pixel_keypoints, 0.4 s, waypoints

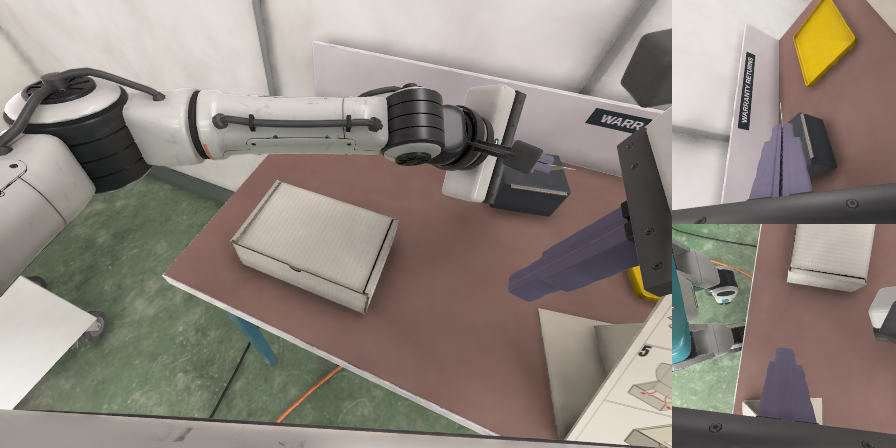R 186 59 293, -20 52 83, 40 -74 55, 0. L 296 -88 440, 85 4 52, -18 96 22, 0. Head 3 53. Camera 493, 0 -60 -80

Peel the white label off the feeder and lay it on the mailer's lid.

R824491500689602500690576500 L590411419650458418653441425 E500500
